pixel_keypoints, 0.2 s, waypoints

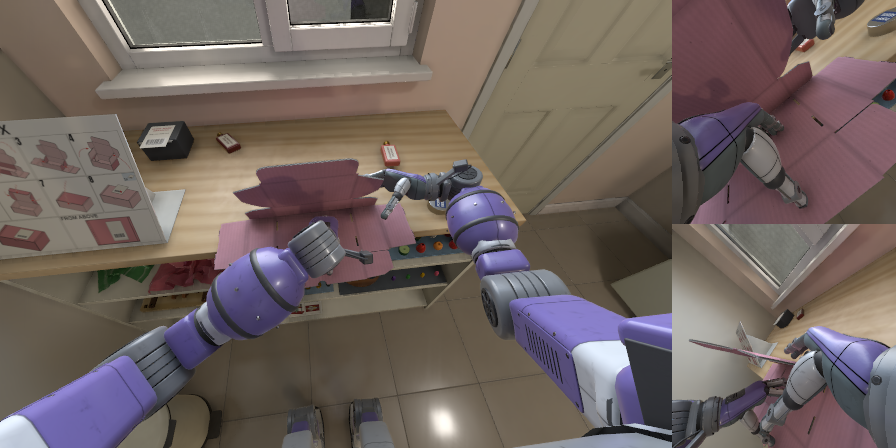R 74 -58 553, -80 55 -22, -58 -63 52, 96, tips 15 -12 123, 22 105 124, 4 106 126, -14 105 122. L -16 61 593, 0 56 83, 1 83 -56, 96, tips 15 11 123, 21 -103 125, 4 -105 125, -13 -105 122. Base. Head -6 54. Camera 1391, 0 -59 -81

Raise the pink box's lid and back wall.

R568419515539462494514424523t500500500i500500500m500500500r499500501 L491496519492571508492511514t501500500i500498500m500501501r500499500 B500500500
